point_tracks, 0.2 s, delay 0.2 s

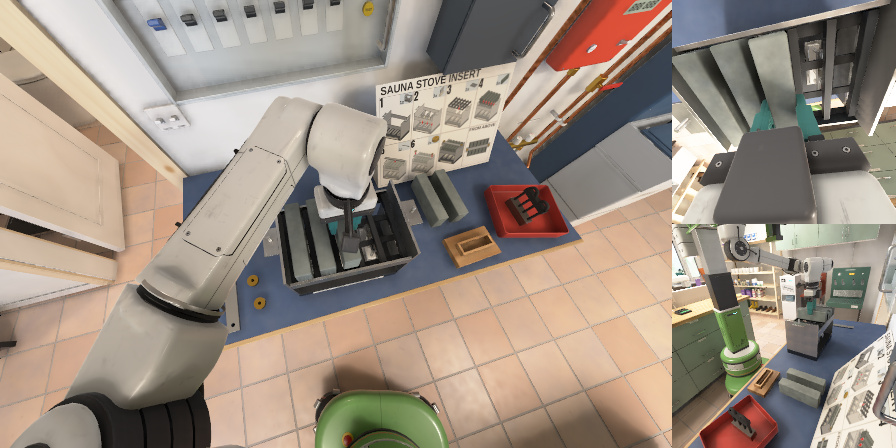R 14 0 466, -1 41 91, 97 -21 10, 34. Camera 651, 0 -41 -91
0: (344.5, 192.3, 0.357)
1: (329.3, 225.7, 0.463)
2: (354.4, 220.4, 0.469)

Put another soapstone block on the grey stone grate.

0: (344.2, 195.1, 0.364)
1: (332.1, 226.8, 0.471)
2: (351.3, 222.7, 0.475)
